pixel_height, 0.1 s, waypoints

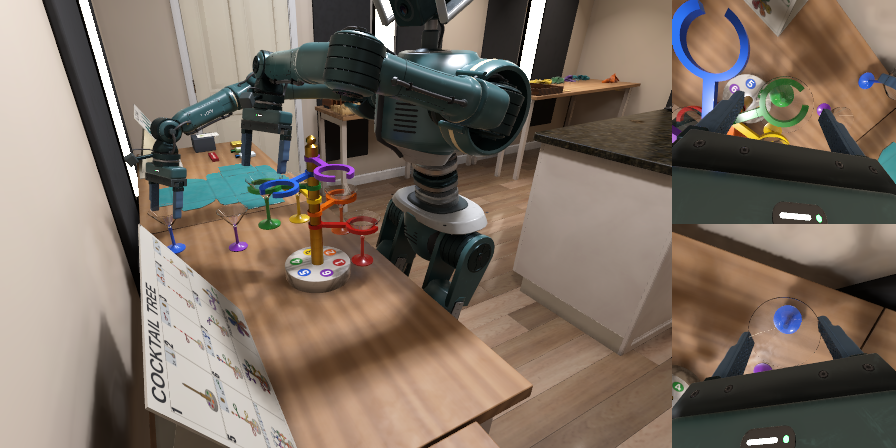R -465 413 910, -14 96 -22, -84 0 54, 86. L -173 266 826, -15 96 -22, -83 0 55, 100. Base. Camera 566, -1 46 89, 100 2 0

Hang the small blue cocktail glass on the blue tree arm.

R167206171500502500495 L263157320501500499500 B500501500
